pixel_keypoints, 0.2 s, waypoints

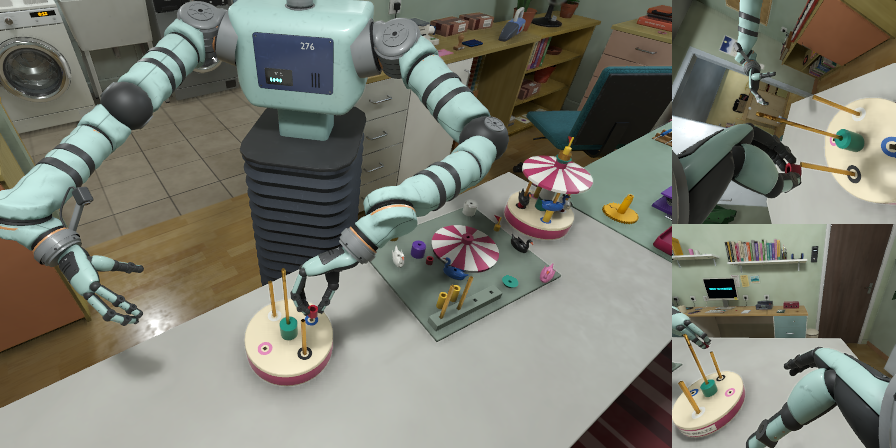R -324 108 646, 66 40 64, 30 64 -71, 81, tips 13 -10 103, 18 89 104, 3 90 105. L -37 138 666, -15 95 28, 96 8 25, 10, tips 13 -28 104, 20 -50 105, 5 -52 105. Base. Camera 711, 2 -76 -65

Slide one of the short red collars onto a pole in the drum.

R219562500t500500500i500500500m500500500 L478526490474628488462627492t500493498i499502499m501504499 B500500500
